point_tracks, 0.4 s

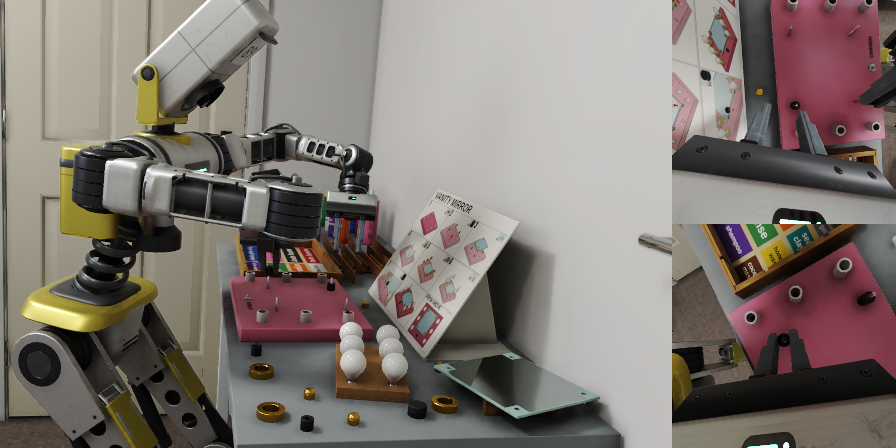R -141 89 1386, -4 77 63, 99 9 -5, 16. L 25 51 1432, -10 95 -31, -99 -9 5, 36. Base. Camera 430, 8 -98 -18
0: (267.3, 221.0, 1.310)
1: (260.4, 264.1, 1.387)
2: (277.2, 265.7, 1.385)
10: (351.6, 195.3, 1.469)
11: (333.6, 245.1, 1.434)
12: (359.2, 247.6, 1.431)
base: (0.000, 0.000, 0.000)

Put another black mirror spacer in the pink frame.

0: (266.3, 227.7, 1.311)
1: (260.8, 270.6, 1.387)
2: (274.8, 271.9, 1.386)
